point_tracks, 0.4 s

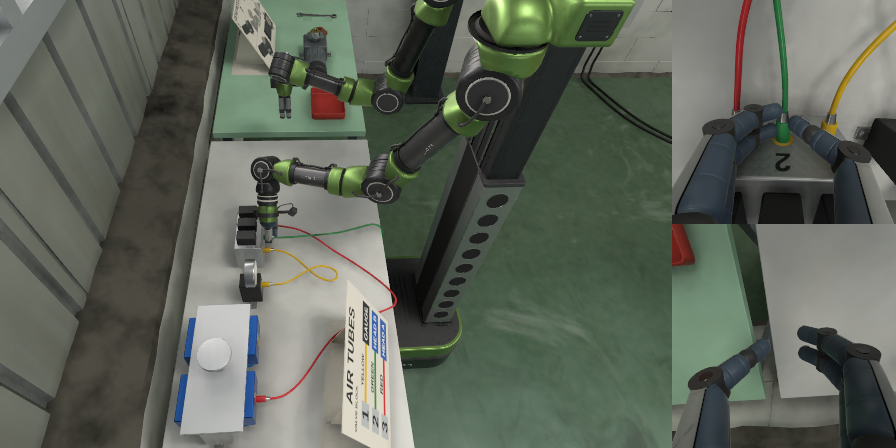R -182 -410 1612, -4 61 79, 7 79 -61, 28, tips 0 -23 146, 12 22 146, -12 22 147. L -205 36 1397, -5 61 79, 1 79 -61, 7, tips 0 13 144, 12 -10 146, -12 -13 146. Base. Camera 2057, 4 -61 -79
0: (283.0, 81.4, 1.517)
1: (284.7, 105.9, 1.626)
2: (284.7, 114.2, 1.597)
3: (0.000, -0.023, 0.146)
4: (0.012, 0.022, 0.146)
5: (-0.012, 0.022, 0.147)
10: (267.0, 210.4, 1.302)
11: (269.5, 238.1, 1.389)
12: (270.2, 231.2, 1.405)
13: (0.000, 0.013, 0.144)
14: (0.012, -0.010, 0.146)
15: (-0.012, -0.013, 0.146)
base: (0.000, 0.000, 0.000)

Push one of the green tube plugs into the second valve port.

0: (283.1, 81.4, 1.517)
1: (284.8, 105.9, 1.626)
2: (284.8, 114.1, 1.598)
4: (0.012, 0.022, 0.147)
5: (-0.012, 0.022, 0.146)
10: (267.4, 210.4, 1.302)
11: (270.1, 237.2, 1.391)
12: (270.5, 232.0, 1.403)
13: (0.000, -0.010, 0.131)
14: (0.012, 0.009, 0.136)
15: (-0.012, 0.007, 0.137)
